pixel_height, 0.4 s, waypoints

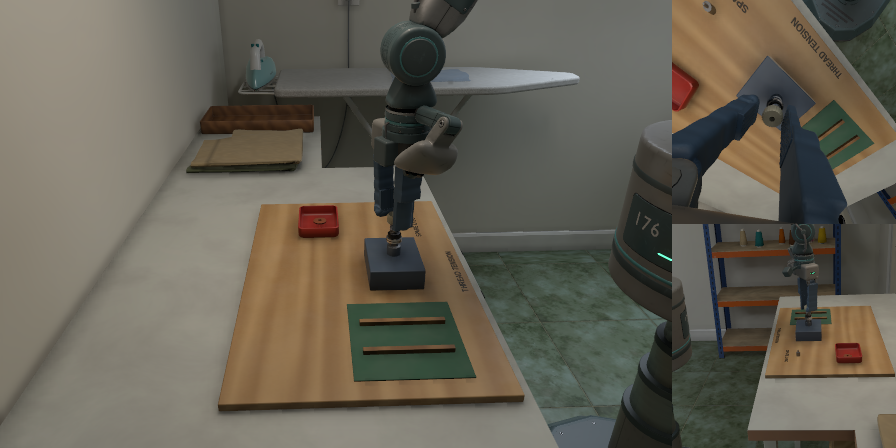R 97 361 732, -1 100 0, 48 1 -88, 32. Camera 472, 0 45 89, 100 1 0

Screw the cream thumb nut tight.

R403216112501395499500
